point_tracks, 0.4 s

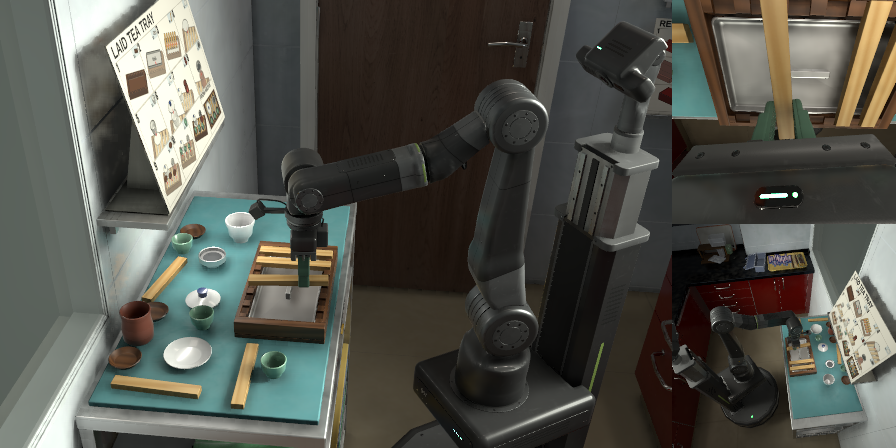R -62 102 1437, -2 86 52, -2 -52 86, 21. Base. Camera 927, 2 -85 -52
0: (302.9, 222.4, 1.375)
1: (302.8, 281.7, 1.419)
2: (303.1, 269.5, 1.454)
base: (0.000, 0.000, 0.000)

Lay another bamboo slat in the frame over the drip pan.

0: (302.0, 221.6, 1.389)
1: (301.6, 277.0, 1.443)
2: (302.9, 271.1, 1.460)
